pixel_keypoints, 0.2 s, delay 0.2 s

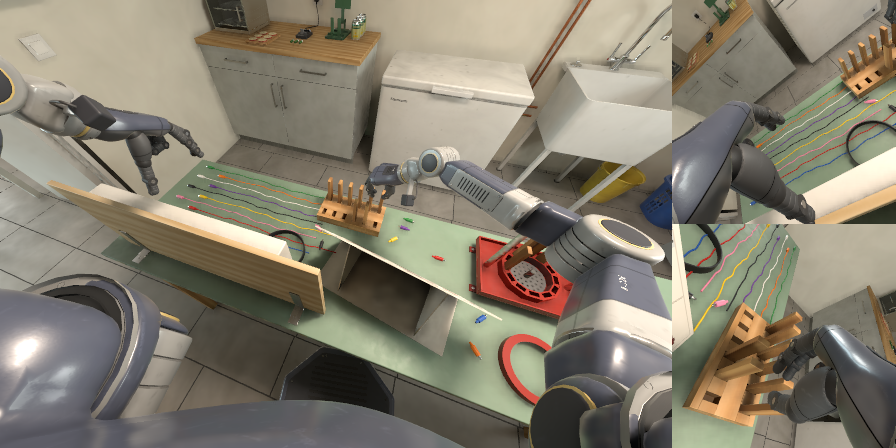R 138 -95 723, 5 38 92, -89 -40 22, 20, tips 15 29 125, 23 64 126, 6 64 126, -10 41 66, -21 39 59. L -319 -110 445, 0 59 81, -33 77 -55, 96, tips 15 12 123, 23 -106 124, 6 -106 125, -10 -40 66, -21 -39 60. Base. Camera 1469, 0 -58 -81

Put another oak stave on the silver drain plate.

R523430531527462530514455528t500500500i500500500m500500500r500500500l500500500 L296326500t500500500i500500500m500500500l500500500 B500500500
